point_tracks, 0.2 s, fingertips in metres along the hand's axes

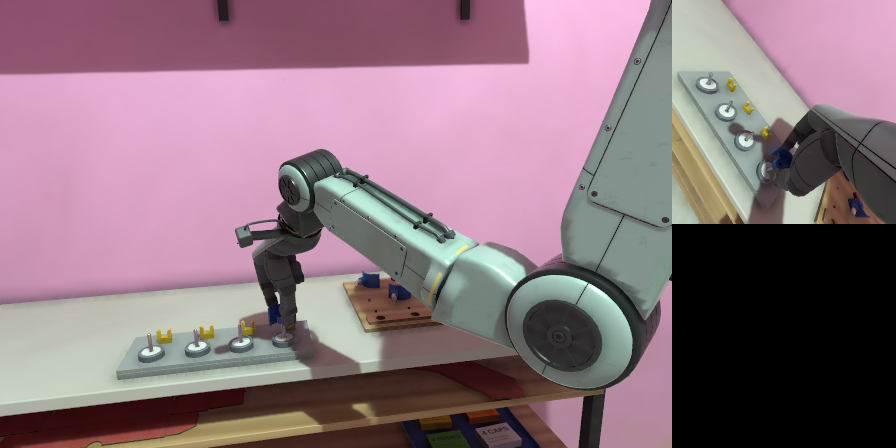R -91 144 745, 8 96 27, -50 -20 85, 16, tips 20 32 148, 20 81 150, 8 54 78, -14 51 69. Base. Camera 378, -4 -97 -23
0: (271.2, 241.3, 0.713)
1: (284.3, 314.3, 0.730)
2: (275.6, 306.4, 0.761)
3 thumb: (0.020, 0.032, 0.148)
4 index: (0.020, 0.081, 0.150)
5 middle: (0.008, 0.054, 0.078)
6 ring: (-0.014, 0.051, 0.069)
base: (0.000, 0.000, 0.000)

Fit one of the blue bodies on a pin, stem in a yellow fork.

0: (271.8, 250.2, 0.717)
1: (282.8, 320.8, 0.740)
2: (277.9, 316.1, 0.758)
3 thumb: (0.020, 0.037, 0.147)
4 index: (0.021, 0.076, 0.148)
5 middle: (0.008, 0.053, 0.078)
